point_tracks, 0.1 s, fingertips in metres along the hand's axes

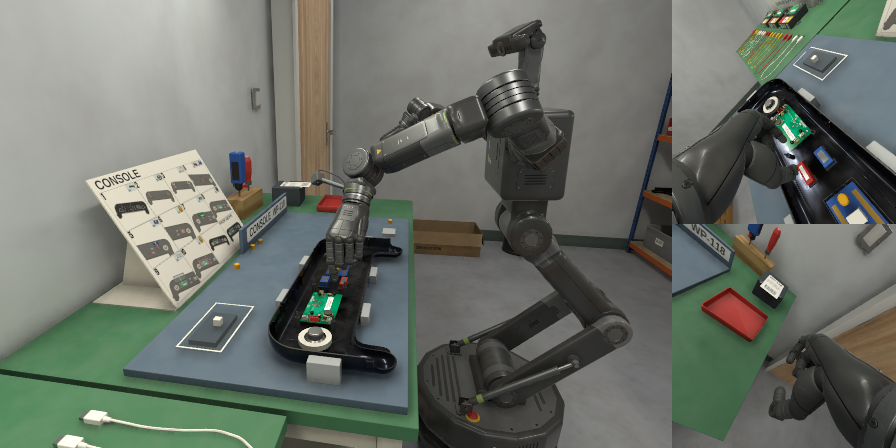R 212 -260 1588, -1 95 32, -98 -7 16, 25, tips 17 19 106, 16 74 108, 6 43 74, -10 40 66, -22 39 59. L 7 94 824, -1 95 31, 35 -29 89, 24, tips 15 -20 125, 15 -74 126, 6 -44 74, -10 -40 66, -21 -39 59. Base. Camera 428, 1 -95 -32
0: (389.4, 127.9, 1.549)
1: (393.4, 158.7, 1.584)
2: (382.2, 158.2, 1.591)
3 thumb: (0.017, 0.019, 0.106)
4 index: (0.016, 0.074, 0.108)
5 middle: (0.006, 0.043, 0.074)
6 ring: (-0.010, 0.040, 0.066)
7 little: (-0.022, 0.039, 0.059)
10: (339.1, 213.1, 0.787)
11: (342.1, 264.0, 0.844)
12: (334.8, 272.3, 0.805)
13 thumb: (0.015, -0.020, 0.125)
14 index: (0.015, -0.074, 0.126)
15 middle: (0.006, -0.044, 0.074)
16 ring: (-0.010, -0.040, 0.066)
17 little: (-0.021, -0.039, 0.059)
base: (0.000, 0.000, 0.000)

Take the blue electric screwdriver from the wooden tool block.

0: (389.4, 127.9, 1.549)
1: (393.3, 158.7, 1.584)
2: (382.2, 158.2, 1.591)
4 index: (0.016, 0.075, 0.108)
5 middle: (0.006, 0.044, 0.074)
7 little: (-0.021, 0.040, 0.059)
10: (344.7, 204.0, 0.809)
11: (348.9, 254.3, 0.865)
12: (338.8, 261.5, 0.829)
13 thumb: (0.015, -0.019, 0.125)
15 middle: (0.006, -0.044, 0.075)
16 ring: (-0.010, -0.040, 0.065)
